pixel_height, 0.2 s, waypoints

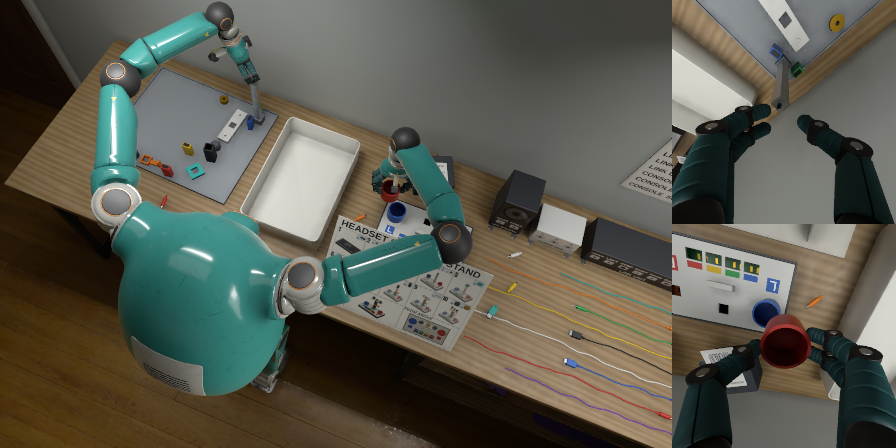R 232 1310 716, 1 100 -1, -99 1 11, 45, tips 0 -31 145, 12 31 146, -12 31 146. L -186 1246 1062, 24 97 8, -33 1 94, 29, tips 0 23 145, 12 -22 146, -12 -22 147. Base. Camera 1492, 5 91 42, 100 -6 0

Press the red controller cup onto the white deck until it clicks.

R390187183500500500485t500529489i500476493m500476493 L250072238500499501500t500501500i500500500m500500500 B500499500
